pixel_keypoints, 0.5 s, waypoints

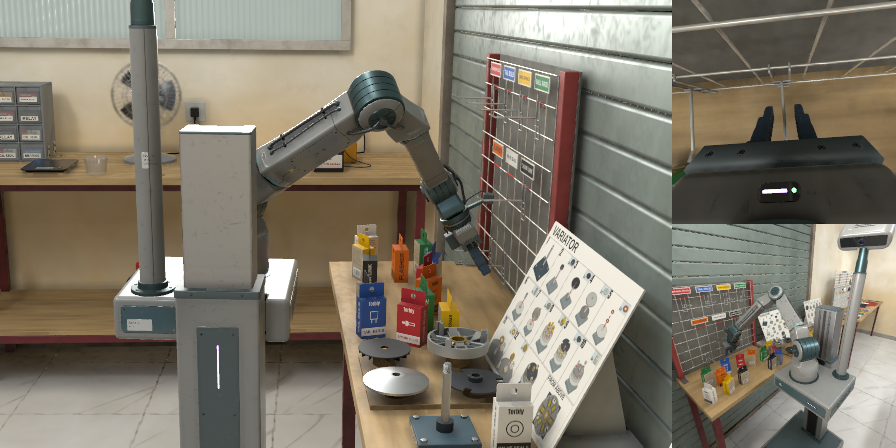R 344 101 2056, 49 84 24, 6 24 -97, 30. Base. Camera 674, 1 -97 -24

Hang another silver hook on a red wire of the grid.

R622499500643561493646564507 B501500501
